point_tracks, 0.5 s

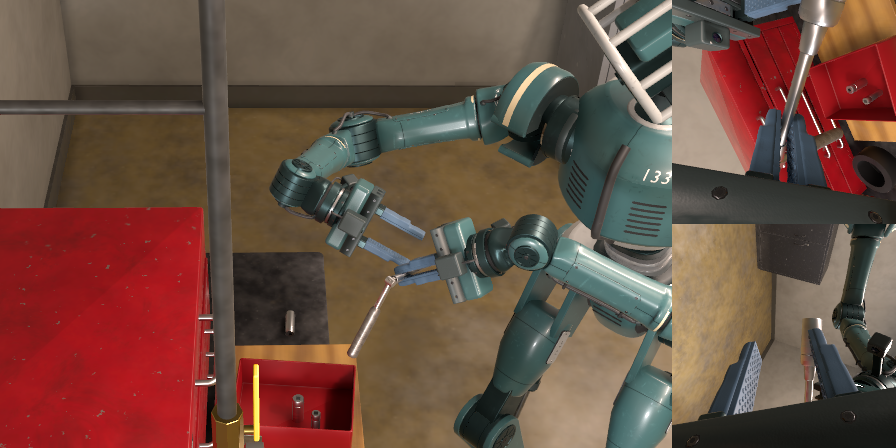R 115 36 1757, 88 48 -3, 45 -83 -32, 42. L 103 74 1650, -80 23 56, 31 95 4, 7. Camera 1426, 4 -76 -65
0: (341.3, 209.0, 1.760)
1: (399.1, 262.0, 1.767)
2: (417.5, 229.5, 1.747)
10: (475.5, 255.6, 1.583)
11: (407.8, 282.2, 1.650)
12: (402.1, 264.6, 1.649)

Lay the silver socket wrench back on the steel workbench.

0: (332.7, 217.5, 1.792)
1: (373.7, 281.1, 1.757)
2: (400.2, 252.1, 1.758)
10: (482.5, 253.0, 1.577)
11: (414.7, 284.4, 1.640)
12: (407.5, 274.7, 1.632)
